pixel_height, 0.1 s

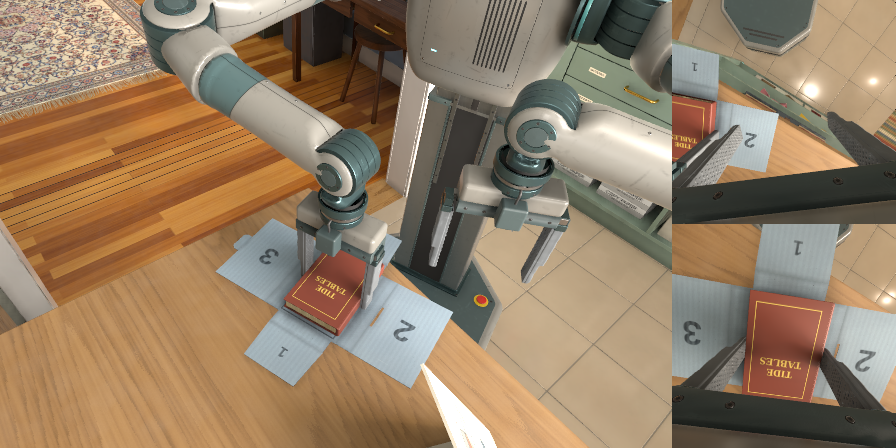R 32 644 480, 0 100 0, 86 0 -52, 105. L 245 548 455, 0 100 1, 98 0 -19, 128. Base. Camera 669, 4 72 69, 100 -5 0

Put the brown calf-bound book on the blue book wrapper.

R332284021501501500490 L479262121 B500500500
